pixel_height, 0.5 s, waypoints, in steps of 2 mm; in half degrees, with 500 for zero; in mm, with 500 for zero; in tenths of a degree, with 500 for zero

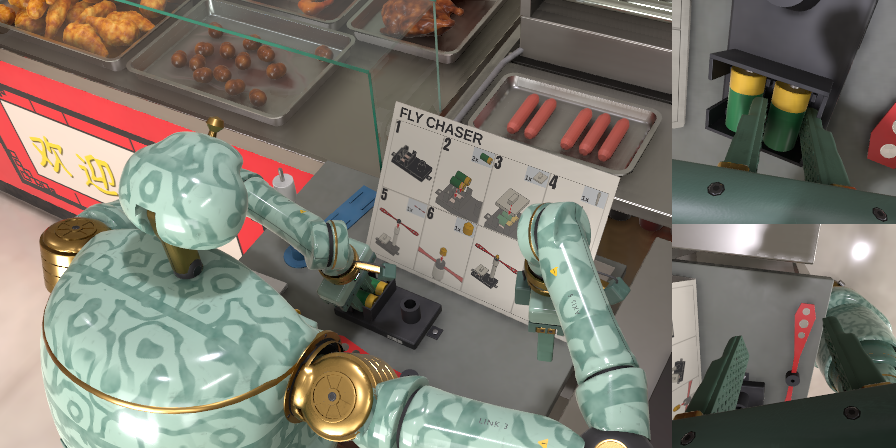R 165 1032 736, 0 100 0, -24 0 -97, 60. L -112 1215 976, 18 95 24, -52 30 -80, 27. Base. Camera 2062, -9 72 69, 99 13 0

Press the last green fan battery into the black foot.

R546332515 L359292431498499500502 B500500500
